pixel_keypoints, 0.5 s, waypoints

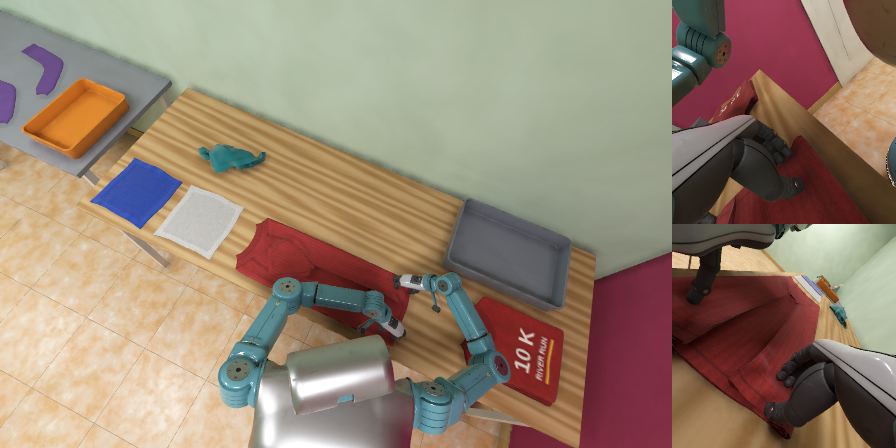R 266 256 1325, -8 43 90, -90 -41 11, 34, tips 15 22 124, 21 71 126, 4 71 126. L 195 401 1248, -8 44 89, -91 -41 12, 32, tips 15 -23 125, 21 -69 126, 4 -70 125. Base. Camera 1296, 8 -44 -90

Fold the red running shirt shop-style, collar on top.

R574582502569598502561592501t500508500i500489500m500489500 L558650502546655501553661503t500489499i500513499m500510500 B500500500
